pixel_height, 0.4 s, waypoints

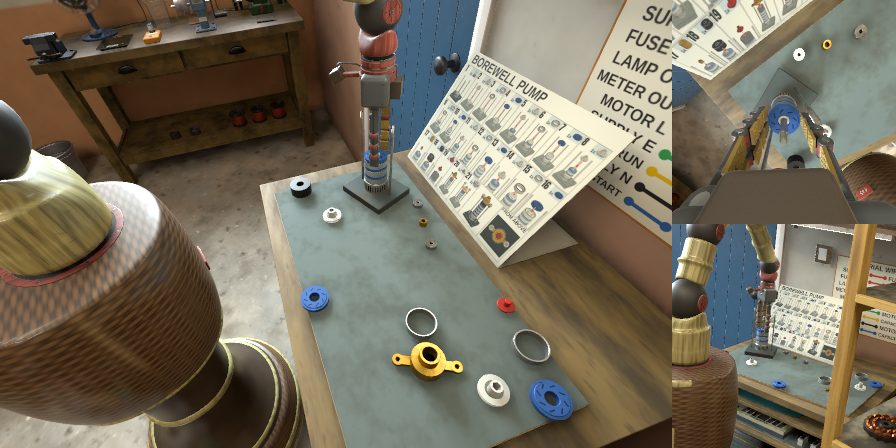R 61 417 629, 0 100 0, -24 0 -97, 52. Base. Camera 555, -5 72 69, 100 8 0

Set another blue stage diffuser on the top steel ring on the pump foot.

R376149137500500500513
